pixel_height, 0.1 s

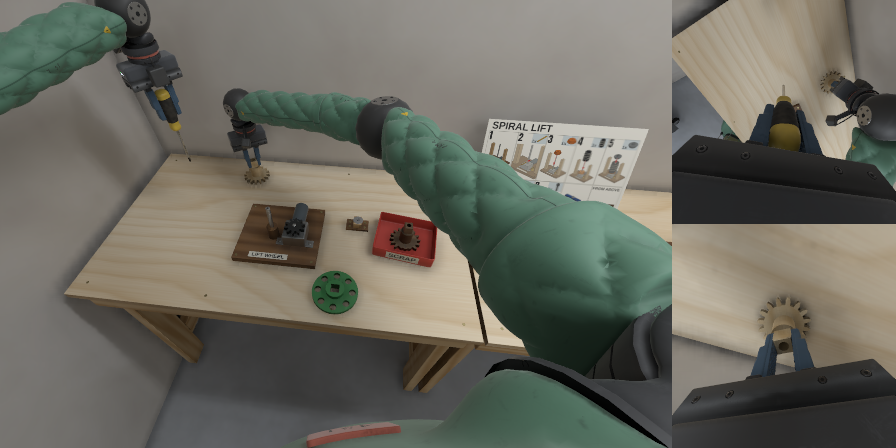R -278 657 833, 0 100 0, -90 0 -44, 21. L -405 388 687, 0 100 0, 69 0 72, 29. Base. Head -18 49. Camera 720, 0 76 65, 100 -1 0

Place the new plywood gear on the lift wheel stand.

R252156092500502500479 L168110331500500500472 E501500
